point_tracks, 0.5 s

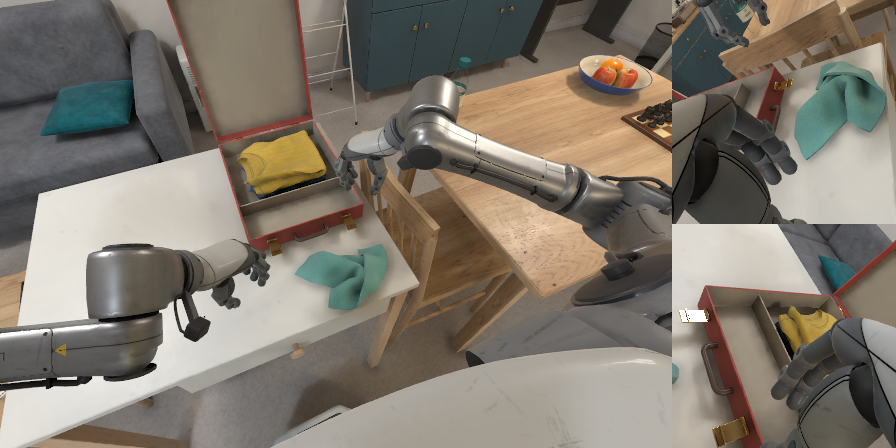R 53 -81 697, 3 61 79, -89 -34 29, 37, tips 14 24 134, 25 77 135, 6 78 135, -11 78 131. L -160 118 584, 1 59 81, -56 67 -49, 39, tips 14 -23 134, 25 -78 136, 7 -79 135, -11 -79 131. Base. Head -24 53. Camera 683, 0 -60 -80
0: (361.9, 139.4, 0.602)
1: (372.3, 189.2, 0.689)
2: (347.9, 181.1, 0.706)
3: (0.014, 0.024, 0.134)
4: (0.025, 0.077, 0.135)
5: (0.006, 0.078, 0.135)
6: (-0.011, 0.078, 0.131)
10: (227.3, 254.5, 0.487)
11: (234.1, 301.9, 0.570)
12: (256.9, 276.5, 0.598)
13: (0.014, -0.023, 0.134)
14: (0.025, -0.078, 0.136)
15: (0.007, -0.079, 0.135)
16: (-0.011, -0.079, 0.131)
base: (0.000, 0.000, 0.000)
head: (-0.425, 0.930)

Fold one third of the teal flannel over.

0: (362.4, 159.7, 0.610)
1: (376.2, 209.6, 0.686)
2: (353.8, 199.6, 0.713)
5: (0.006, 0.077, 0.135)
10: (276.2, 251.9, 0.513)
11: (274.1, 294.7, 0.599)
12: (299.4, 274.9, 0.622)
15: (0.007, -0.078, 0.135)
16: (-0.011, -0.080, 0.131)
